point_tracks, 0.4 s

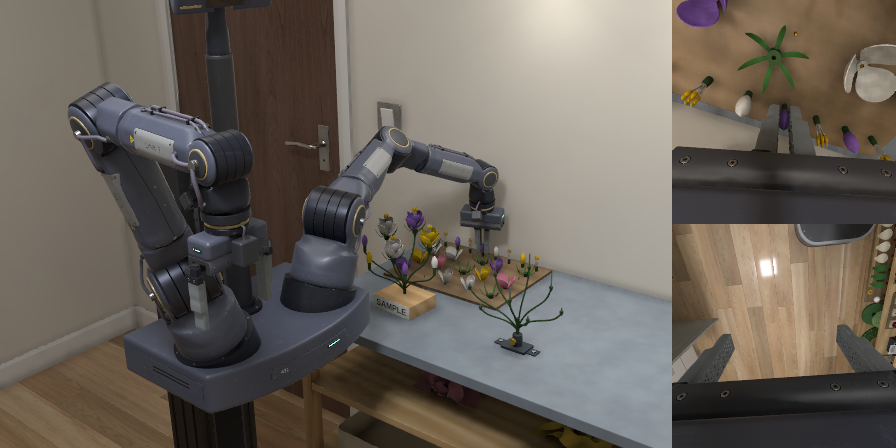R -147 119 1256, 4 93 36, 67 -29 68, 110. L 404 66 2387, 9 88 47, -92 -11 39, 10. Base. Camera 973, -4 -93 -36
0: (226.4, 227.9, 1.213)
1: (198.7, 321.6, 1.212)
2: (266.0, 289.3, 1.300)
10: (481.3, 208.4, 2.331)
11: (476.6, 246.3, 2.393)
12: (487.2, 247.6, 2.381)
base: (0.000, 0.000, 0.000)

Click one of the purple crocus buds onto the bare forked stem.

0: (226.3, 227.8, 1.213)
1: (198.7, 321.6, 1.212)
2: (266.0, 289.3, 1.300)
10: (481.1, 195.3, 2.297)
11: (476.8, 234.2, 2.359)
12: (486.7, 235.3, 2.348)
